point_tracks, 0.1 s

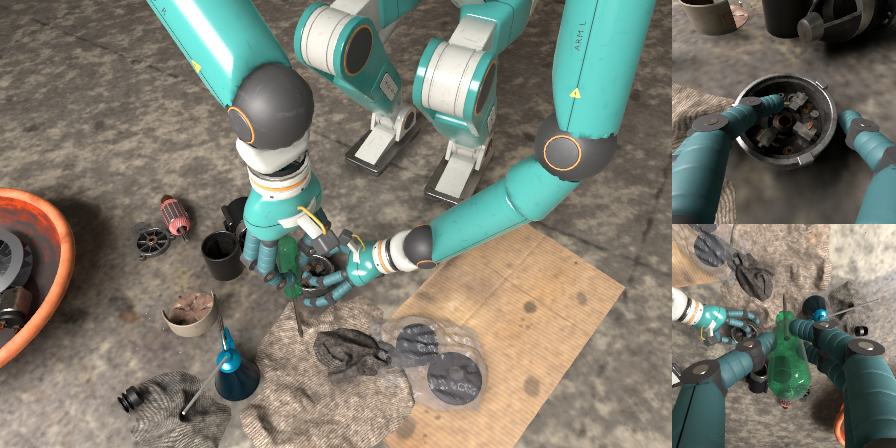R -53 48 618, 1 63 78, -75 52 -41, 13, tips 0 -15 145, 12 12 145, -12 18 146. L -41 97 981, -82 25 52, 21 -70 68, 72, tips 0 57 145, 12 -8 147, -12 -55 147. Camera 846, -4 -63 -78
0: (282.3, 196.2, 0.525)
1: (301.5, 255.6, 0.625)
2: (280.1, 270.5, 0.611)
3: (0.000, -0.015, 0.145)
4: (0.012, 0.012, 0.145)
5: (-0.012, 0.018, 0.146)
10: (366.8, 260.1, 0.919)
11: (319.1, 255.7, 1.013)
12: (307.5, 292.5, 0.950)
13: (0.000, 0.057, 0.145)
14: (0.012, -0.008, 0.147)
15: (-0.012, -0.055, 0.147)

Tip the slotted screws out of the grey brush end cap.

0: (282.2, 196.0, 0.524)
1: (297.4, 258.3, 0.622)
2: (284.3, 267.4, 0.614)
3: (0.000, 0.013, 0.130)
4: (0.012, -0.007, 0.136)
5: (-0.012, -0.010, 0.132)
10: (366.8, 260.9, 0.921)
11: (319.2, 256.5, 1.014)
12: (307.7, 293.3, 0.952)
15: (-0.012, -0.056, 0.147)
